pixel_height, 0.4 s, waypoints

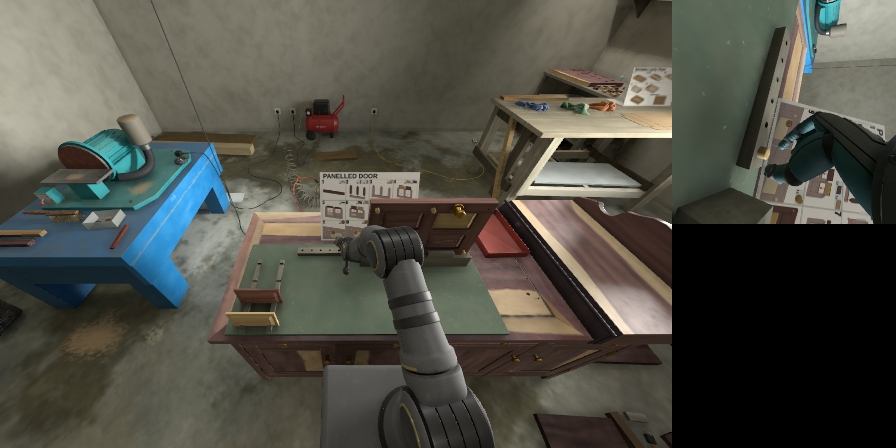R 49 743 615, 43 77 47, -74 0 67, 15, tips 13 20 105, 13 59 105, 5 36 62. Base. Head 0 45. Camera 806, 0 71 71, 100 0 0

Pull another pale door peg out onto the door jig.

R348240133521531532501t500500500i500500500m500500500 B500500500
